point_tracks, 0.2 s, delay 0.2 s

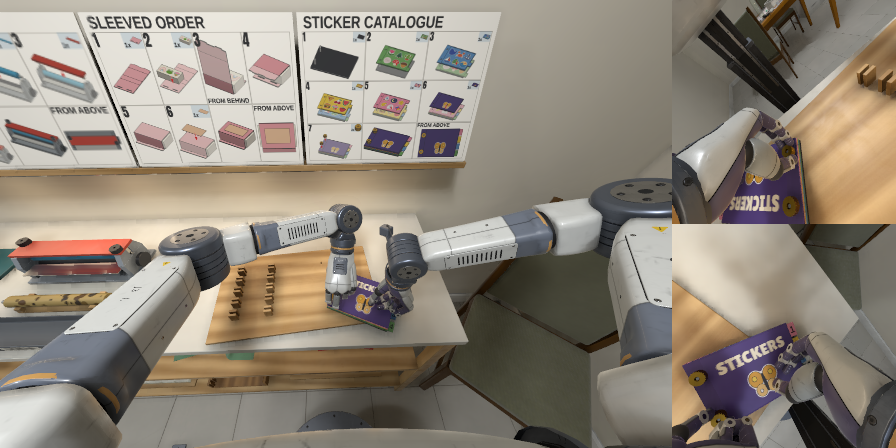R 108 209 596, -56 65 52, 81 29 50, 13, tips 15 33 124, 24 60 126, 6 61 126, -10 40 66, -21 39 59. L -5 197 615, -1 73 68, 8 -68 73, 14, tips 18 -31 124, 24 -59 126, 6 -61 126, -10 -43 56, -22 -42 51. Base. Head -3 45. Camera 622, 0 -70 -71
0: (408.3, 278.3, 0.534)
1: (371.0, 301.0, 0.588)
2: (379.8, 302.4, 0.605)
3: (0.015, 0.033, 0.124)
4: (0.024, 0.060, 0.126)
5: (0.006, 0.061, 0.126)
6: (-0.010, 0.040, 0.066)
7: (-0.021, 0.039, 0.059)
10: (333.4, 269.1, 0.533)
11: (333.7, 289.3, 0.628)
12: (332.6, 300.7, 0.603)
13: (0.018, -0.031, 0.124)
14: (0.024, -0.059, 0.126)
15: (0.006, -0.061, 0.126)
16: (-0.010, -0.043, 0.056)
17: (-0.022, -0.042, 0.051)
base: (0.000, 0.000, 0.000)
head: (-0.044, 0.794)

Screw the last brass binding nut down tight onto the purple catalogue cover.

0: (407.9, 279.7, 0.539)
1: (369.7, 301.9, 0.590)
2: (380.5, 303.7, 0.611)
4: (0.024, 0.065, 0.127)
5: (0.006, 0.071, 0.128)
10: (332.8, 267.8, 0.533)
11: (331.8, 286.3, 0.632)
12: (334.8, 302.0, 0.598)
13: (0.015, -0.026, 0.124)
14: (0.024, -0.067, 0.126)
15: (0.006, -0.068, 0.126)
16: (-0.010, -0.041, 0.062)
17: (-0.022, -0.041, 0.055)
